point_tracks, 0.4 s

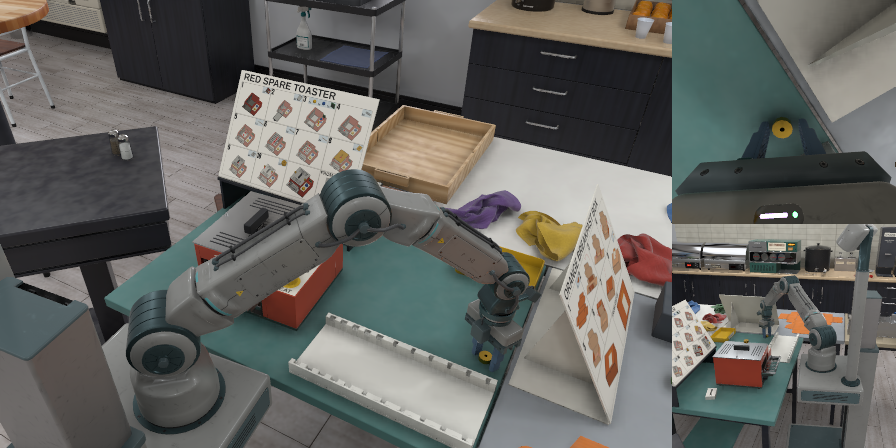R 314 278 1162, 0 81 58, 51 50 -70, 41. Base. Camera 913, 0 -82 -58
0: (494.5, 314.8, 1.092)
1: (474.8, 346.3, 1.184)
2: (495.3, 366.0, 1.141)
base: (0.000, 0.000, 0.000)

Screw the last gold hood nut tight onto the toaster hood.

0: (494.8, 312.2, 1.088)
1: (479.2, 347.9, 1.171)
2: (491.2, 359.4, 1.145)
